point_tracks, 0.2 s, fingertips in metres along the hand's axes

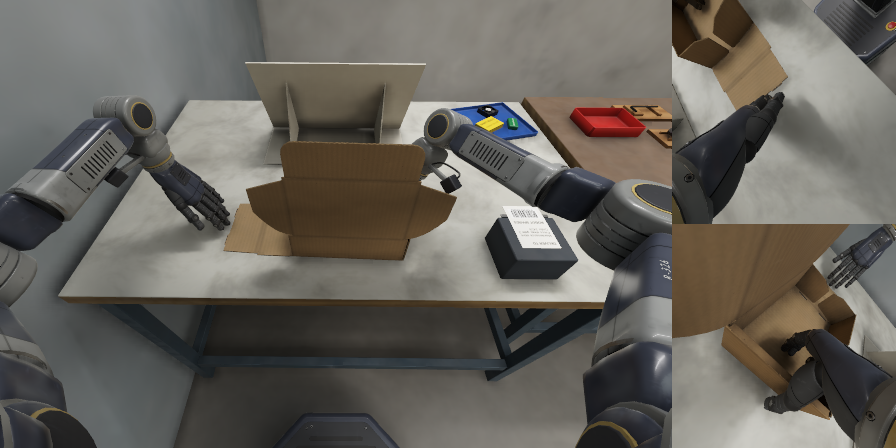R 126 -9 690, 14 63 76, -98 19 2, 79, tips 15 -1 124, 23 93 126, 6 94 125, -10 40 66, -22 39 60. L -364 -21 673, -50 54 68, -87 -34 -36, 29, tips 55 -104 74, 27 -144 96, 4 -153 102, -18 -145 98, -40 -123 85. Base. Head 0 50. Camera 1327, 0 -64 -77
0: (388.6, 181.4, 0.599)
1: (409.3, 215.0, 0.689)
2: (367.8, 223.1, 0.691)
3 thumb: (0.015, -0.001, 0.124)
4 index: (0.023, 0.093, 0.126)
5 middle: (0.006, 0.094, 0.125)
6 ring: (-0.010, 0.040, 0.066)
7 little: (-0.022, 0.039, 0.060)
10: (184.2, 180.2, 0.592)
11: (164.8, 209.8, 0.664)
12: (187.7, 217.5, 0.682)
13 thumb: (0.055, -0.104, 0.074)
14 index: (0.027, -0.144, 0.096)
15 middle: (0.004, -0.153, 0.102)
16 ring: (-0.018, -0.145, 0.098)
17 little: (-0.040, -0.123, 0.085)
base: (0.000, 0.000, 0.000)
head: (0.002, 0.871)

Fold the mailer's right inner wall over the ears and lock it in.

0: (388.4, 184.1, 0.604)
1: (408.9, 217.2, 0.695)
2: (367.8, 225.2, 0.697)
3 thumb: (0.015, 0.000, 0.124)
4 index: (0.023, 0.094, 0.125)
6 ring: (-0.010, 0.040, 0.065)
7 little: (-0.021, 0.039, 0.059)
10: (184.2, 180.3, 0.592)
11: (164.7, 209.9, 0.664)
12: (187.8, 217.6, 0.682)
15 middle: (0.004, -0.154, 0.102)
16 ring: (-0.018, -0.144, 0.097)
